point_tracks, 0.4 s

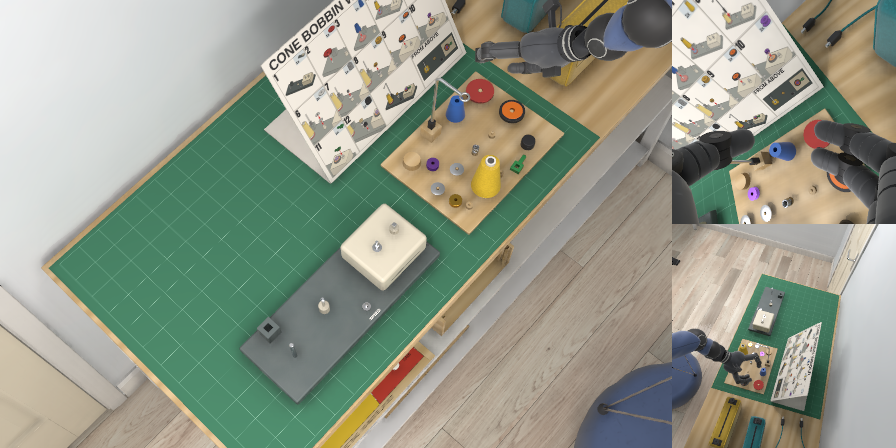R 306 -313 1630, -53 -3 85, 85 -3 53, 58, tips 0 -41 167, 15 39 168, -15 39 168. Base. Camera 2366, -6 -43 -90
0: (543.5, 48.6, 1.528)
1: (481.2, 56.2, 1.609)
2: (512.0, 59.2, 1.651)
3: (0.000, -0.041, 0.167)
4: (0.015, 0.039, 0.168)
5: (-0.015, 0.039, 0.168)
base: (0.000, 0.000, 0.000)

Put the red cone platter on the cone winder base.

0: (519.2, 42.0, 1.558)
1: (469.9, 66.0, 1.658)
2: (505.4, 63.6, 1.683)
4: (0.015, 0.040, 0.168)
5: (-0.015, 0.040, 0.168)
